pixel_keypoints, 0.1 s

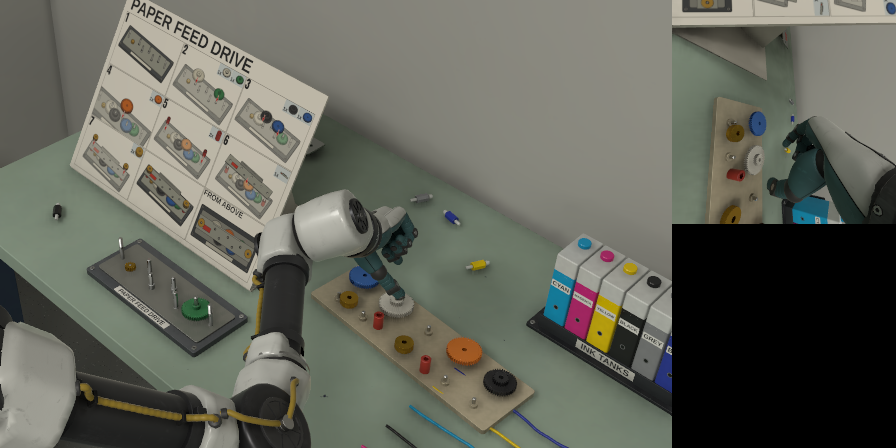R 83 68 1458, 50 66 56, 1 -65 76, 34, tips 15 13 124, 15 81 125, 6 43 74, -10 40 66, -21 39 59. Base. Camera 1042, 5 -77 -63

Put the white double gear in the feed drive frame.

R516497504559603504557560506t500500500m500501499r500500500l500500500 B500500500
